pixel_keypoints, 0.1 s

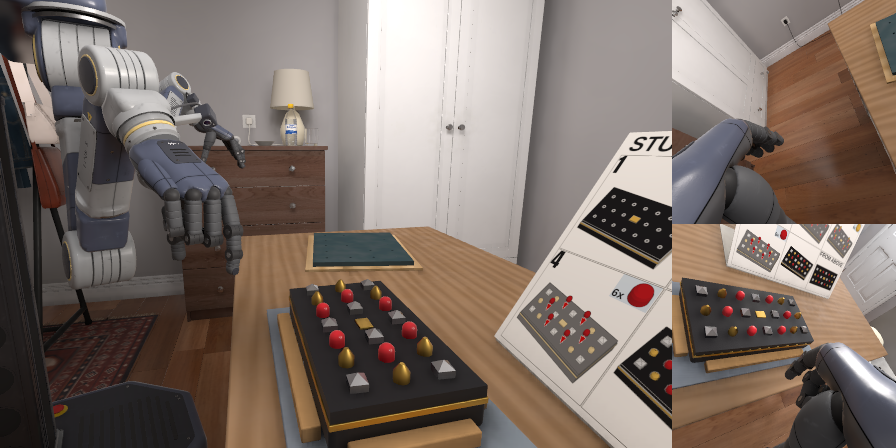R -155 38 436, 0 98 20, 85 11 -52, 54, tips 15 -1 124, 15 94 125, 6 43 74, -9 40 66, -22 39 60. L -336 -175 1092, 1 98 20, -85 11 -51, 96, tips 15 12 123, 21 -106 124, 4 -106 125, -13 -107 122, -28 -104 102. Base. Camera 248, 0 -98 -21

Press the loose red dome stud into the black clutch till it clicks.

done
